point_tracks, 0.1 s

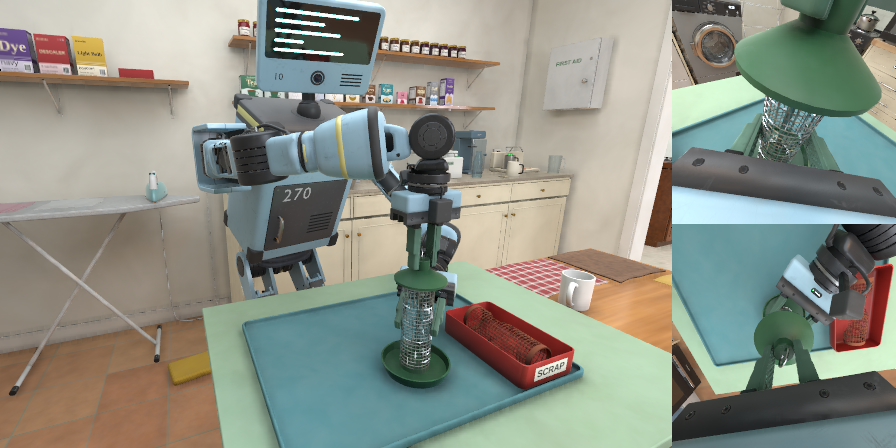R 149 62 614, 0 97 26, 90 -11 42, 27. L 146 182 643, -37 61 -71, -92 -10 39, 54. Base. Camera 439, 0 -97 -25
0: (426.0, 190.5, 0.583)
1: (410.2, 261.1, 0.604)
2: (431.7, 257.1, 0.624)
10: (427.5, 276.0, 0.728)
11: (395.4, 318.8, 0.658)
12: (436.5, 327.5, 0.629)
base: (0.000, 0.000, 0.000)

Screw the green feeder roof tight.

0: (426.2, 191.3, 0.583)
1: (415.5, 259.6, 0.614)
2: (427.1, 259.8, 0.614)
10: (427.5, 277.7, 0.729)
11: (398.1, 321.6, 0.658)
12: (433.7, 329.2, 0.633)
